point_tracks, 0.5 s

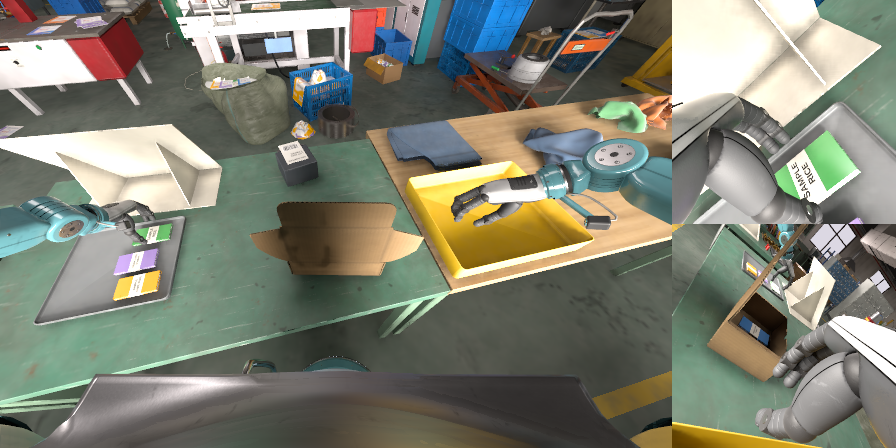R 303 -12 510, -26 53 81, -95 -29 -11, 35, tips 15 22 124, 21 72 125, 4 72 125. L -548 13 647, -1 56 83, 24 80 -54, 67, tips 15 -5 125, 21 -88 125, 4 -87 126. Base. Head 0 54. Camera 1377, 0 -58 -81
0: (516.2, 182.3, 0.413)
1: (478.7, 221.3, 0.513)
2: (457.3, 214.1, 0.507)
3: (0.015, 0.022, 0.124)
4: (0.021, 0.072, 0.125)
5: (0.004, 0.072, 0.125)
10: (110.9, 200.8, 0.547)
11: (141.6, 240.3, 0.623)
12: (148.2, 215.6, 0.670)
13: (0.015, -0.005, 0.125)
14: (0.021, -0.088, 0.125)
15: (0.004, -0.087, 0.126)
base: (0.000, 0.000, 0.000)
head: (0.001, 0.950)

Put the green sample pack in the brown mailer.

4: (0.021, 0.072, 0.126)
10: (119.0, 207.9, 0.568)
11: (147.8, 245.3, 0.643)
12: (153.8, 220.9, 0.691)
14: (0.021, -0.087, 0.125)
15: (0.004, -0.088, 0.126)
head: (-0.001, 0.949)
